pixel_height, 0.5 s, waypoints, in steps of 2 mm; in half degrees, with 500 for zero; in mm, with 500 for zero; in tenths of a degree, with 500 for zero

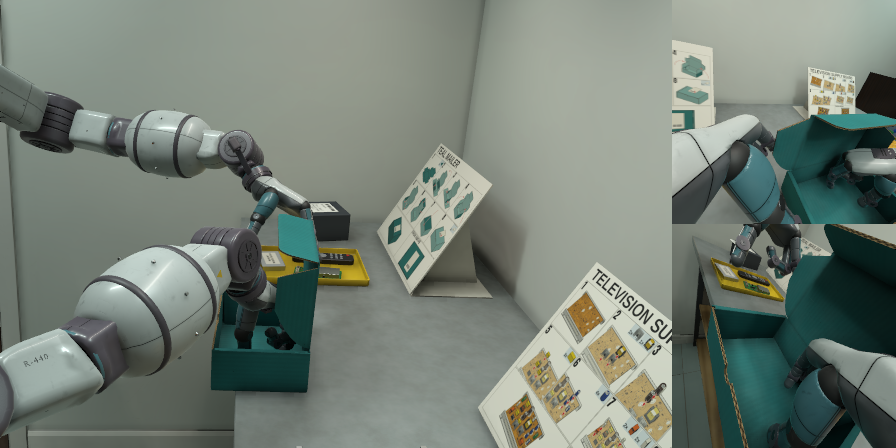R -70 596 1062, -1 100 1, 69 0 72, 39, tips 21 17 153, 21 98 154, 8 54 93. L -67 481 1273, -4 72 -69, -100 -1 5, 85, tips 21 14 152, 21 -128 153, 9 -54 93. Base. Camera 1439, 3 31 95, 100 -8 0

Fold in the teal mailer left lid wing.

R264364413497500502504t500500500i500508501m501500500 L270250478500500500501t500500500i501498500m500500500 B500500500
